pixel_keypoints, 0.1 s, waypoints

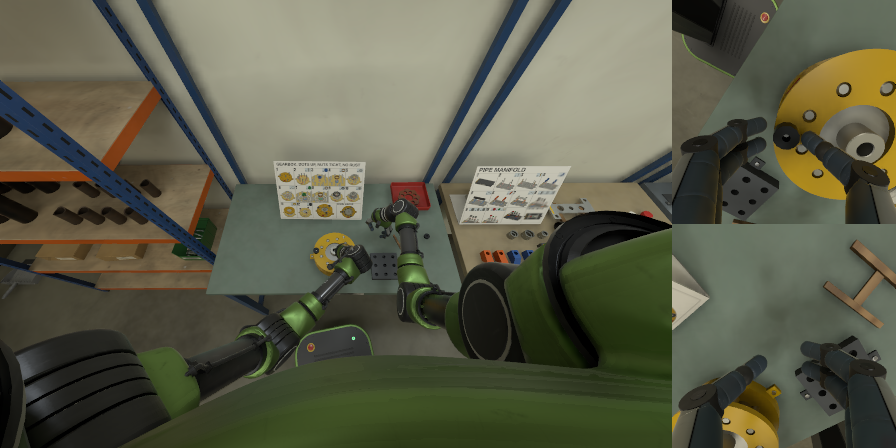R 190 33 1028, 0 50 87, 86 44 -26, 34, tips 0 -26 145, 12 25 146, -12 25 147. L 37 178 958, 1 51 86, -55 -72 43, 35, tips 0 27 145, 12 -26 146, -12 -25 146. Base. Head -11 60. Camera 1828, 0 -50 -87

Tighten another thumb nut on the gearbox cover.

R545489500536506498544512502t500500499i500500500m500500500 L508544498500559489515561510t500500500i500500500m500500500 B500500500 E502500
